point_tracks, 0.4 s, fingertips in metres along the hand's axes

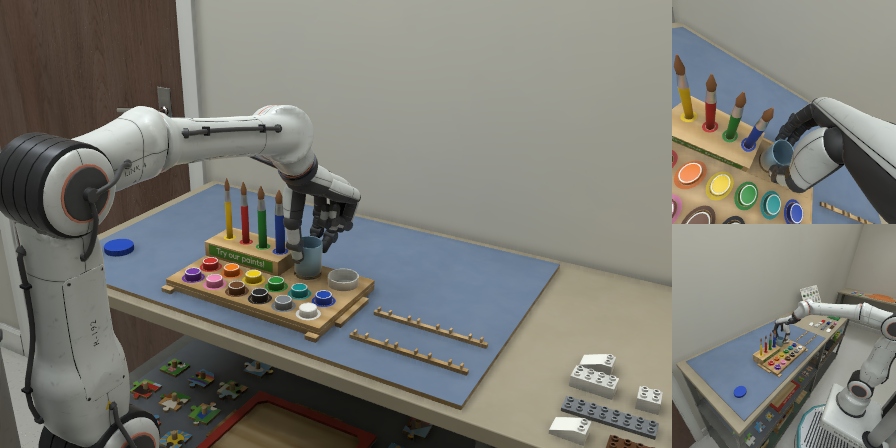R -48 40 1367, -8 89 45, 57 -33 75, 42, tips 21 33 177, 34 95 179, 9 95 177, -14 60 80, -31 60 73. Base. Camera 677, 1 -91 -41
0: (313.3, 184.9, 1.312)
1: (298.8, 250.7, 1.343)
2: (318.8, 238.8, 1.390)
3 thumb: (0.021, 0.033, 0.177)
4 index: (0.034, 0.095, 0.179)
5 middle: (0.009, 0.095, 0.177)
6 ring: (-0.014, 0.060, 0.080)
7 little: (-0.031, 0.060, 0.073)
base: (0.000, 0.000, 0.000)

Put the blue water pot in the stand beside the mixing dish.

0: (316.2, 190.1, 1.311)
1: (302.2, 253.5, 1.350)
2: (317.4, 244.2, 1.386)
3 thumb: (0.023, 0.049, 0.173)
4 index: (0.032, 0.085, 0.176)
5 middle: (0.009, 0.090, 0.176)
6 ring: (-0.014, 0.060, 0.079)
